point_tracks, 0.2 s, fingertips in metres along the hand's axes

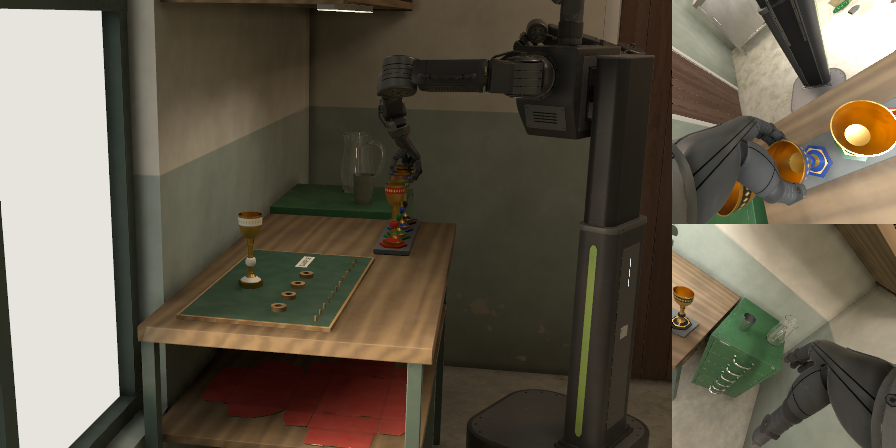R 545 -452 2833, -1 97 23, -90 -11 42, 81, tips 13 -10 103, 18 89 104, 3 90 105, -11 90 102, -24 88 86. L 194 -144 2564, -36 91 20, -93 -34 -13, 50, tips 13 -8 105, 20 -71 105, 5 -71 105, -8 -36 48, -18 -34 44. Base. Camera 1394, 1 -97 -23
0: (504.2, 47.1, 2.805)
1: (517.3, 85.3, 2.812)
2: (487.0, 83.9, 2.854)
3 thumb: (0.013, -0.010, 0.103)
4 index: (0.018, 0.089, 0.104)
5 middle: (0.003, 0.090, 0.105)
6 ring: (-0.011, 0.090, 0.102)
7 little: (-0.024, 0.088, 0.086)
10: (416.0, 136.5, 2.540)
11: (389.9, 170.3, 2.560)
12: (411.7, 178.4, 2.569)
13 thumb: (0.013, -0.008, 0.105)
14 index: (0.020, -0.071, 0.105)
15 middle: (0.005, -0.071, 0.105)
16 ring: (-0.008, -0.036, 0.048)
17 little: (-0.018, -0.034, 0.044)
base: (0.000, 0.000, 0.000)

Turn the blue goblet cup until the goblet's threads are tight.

10: (413.8, 137.4, 2.515)
11: (393.5, 169.9, 2.578)
12: (408.0, 178.2, 2.553)
13 thumb: (0.012, -0.013, 0.105)
14 index: (0.020, -0.067, 0.105)
15 middle: (0.006, -0.067, 0.105)
16 ring: (-0.008, -0.036, 0.049)
